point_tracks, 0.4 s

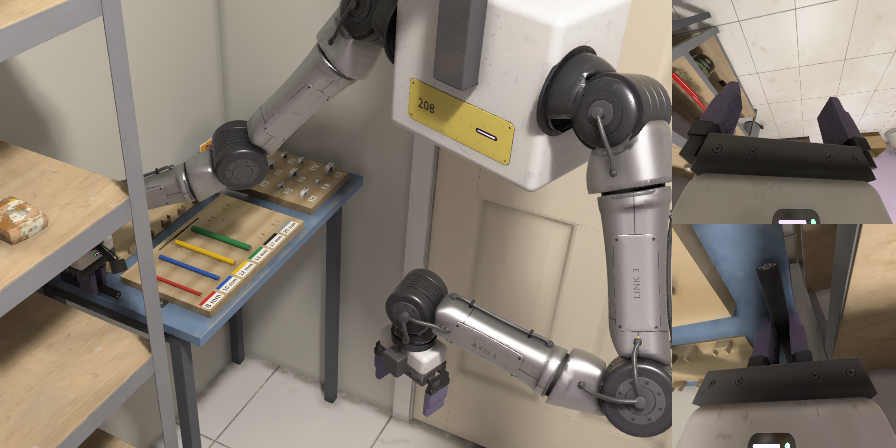R -491 120 1729, -2 82 57, -49 49 -72, 16. L 115 254 1343, -2 82 57, 66 43 -61, 94. Base. Camera 1903, 2 -82 -57
0: (83.8, 233.9, 1.660)
1: (98.5, 277.3, 1.742)
2: (86.2, 286.8, 1.716)
10: (413.5, 327.2, 1.275)
11: (434.9, 405.1, 1.308)
12: (383.0, 365.2, 1.378)
base: (0.000, 0.000, 0.000)

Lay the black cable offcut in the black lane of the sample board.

0: (85.2, 221.1, 1.649)
1: (97.3, 267.5, 1.724)
2: (90.4, 272.8, 1.710)
10: (413.5, 327.1, 1.275)
11: (434.9, 405.0, 1.308)
12: (383.0, 365.1, 1.378)
